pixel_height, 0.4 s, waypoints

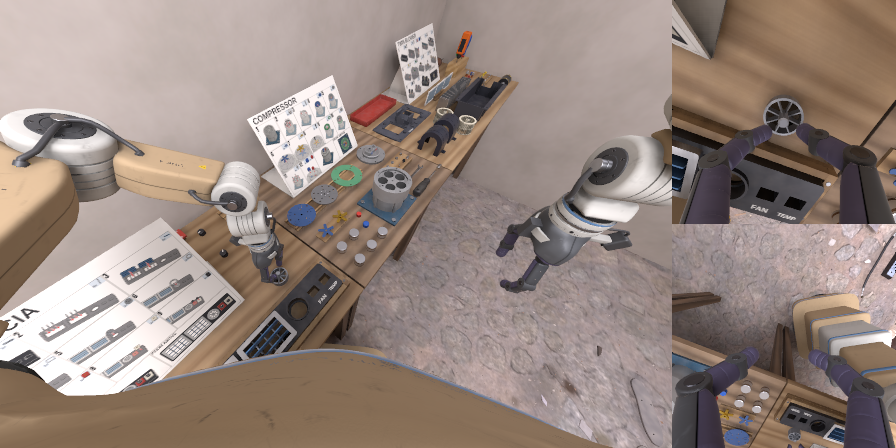R 323 396 183, 0 100 0, -28 0 -96, 50, tips 0 -34 146, 0 33 146. L -169 585 262, 0 100 0, 22 0 98, 24, tips 0 21 146, 0 -20 147. Base. Camera 646, 0 81 58, 100 0 0

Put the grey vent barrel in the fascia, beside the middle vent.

R504266250500500500501t500500500i500500500 L277272036500500500501t500500500i500500500 B500500500
